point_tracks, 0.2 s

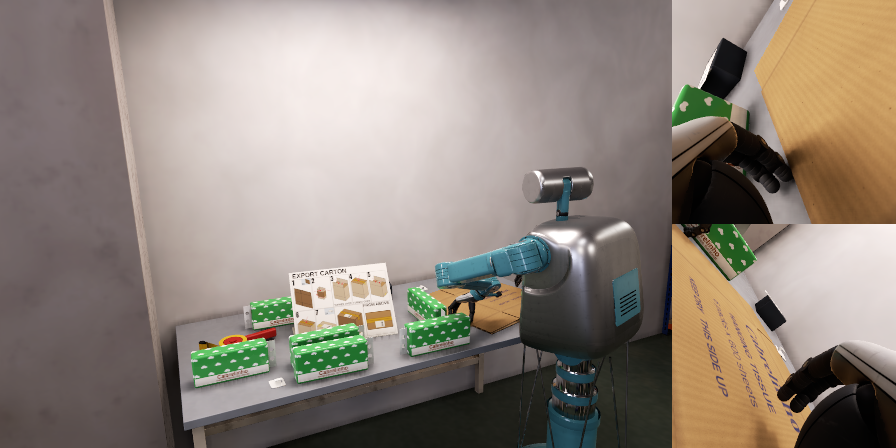R 931 313 2223, -39 81 44, -90 -43 1, 70, tips 14 5 125, 21 89 126, 4 90 125. L 536 411 1942, -18 98 8, 62 18 -77, 61, tips 14 -8 124, 21 -84 126, 4 -84 125. Base. Camera 1607, -5 -98 -21
0: (538.7, 267.8, 2.171)
1: (532.7, 290.6, 2.223)
2: (516.2, 282.7, 2.223)
3: (0.014, 0.005, 0.125)
4: (0.021, 0.089, 0.126)
5: (0.004, 0.090, 0.125)
10: (465.7, 291.7, 1.932)
11: (467.9, 322.1, 1.911)
12: (452.2, 315.6, 1.973)
13: (0.014, -0.008, 0.124)
14: (0.021, -0.084, 0.126)
15: (0.004, -0.084, 0.125)
base: (0.000, 0.000, 0.000)

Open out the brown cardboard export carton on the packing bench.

0: (537.8, 268.3, 2.168)
1: (531.8, 291.1, 2.220)
2: (515.2, 283.1, 2.221)
3: (0.016, 0.004, 0.125)
4: (0.021, 0.090, 0.126)
10: (466.8, 291.6, 1.936)
11: (468.8, 321.8, 1.915)
12: (453.3, 315.4, 1.976)
13: (0.017, -0.009, 0.124)
